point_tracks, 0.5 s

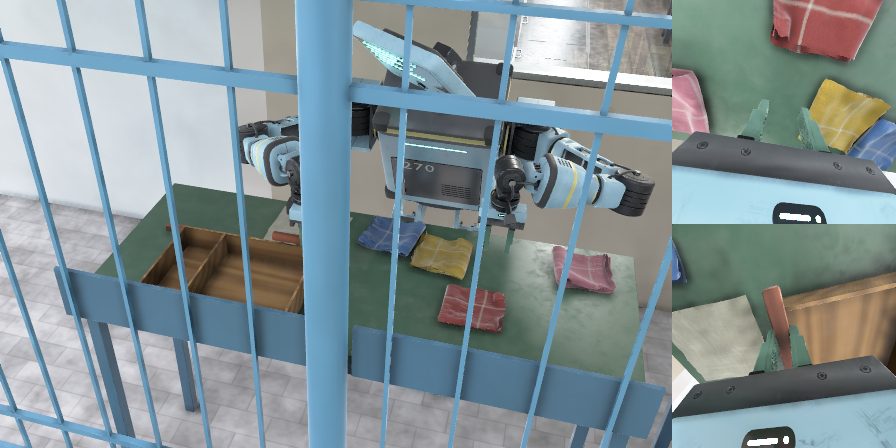R -76 39 1791, -1 82 57, -27 55 -79, 17. L 405 56 1786, -2 83 55, -96 -16 22, 41. Base. Camera 1170, 0 -82 -58
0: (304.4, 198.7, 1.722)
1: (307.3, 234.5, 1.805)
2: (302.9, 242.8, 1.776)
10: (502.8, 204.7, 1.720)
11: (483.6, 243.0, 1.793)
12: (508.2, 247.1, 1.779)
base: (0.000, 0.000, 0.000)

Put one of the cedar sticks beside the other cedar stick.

0: (304.2, 198.8, 1.722)
1: (306.1, 236.5, 1.799)
2: (303.8, 240.9, 1.783)
10: (502.6, 204.7, 1.720)
11: (483.4, 243.0, 1.793)
12: (508.0, 247.1, 1.779)
base: (-0.028, -0.080, -0.002)
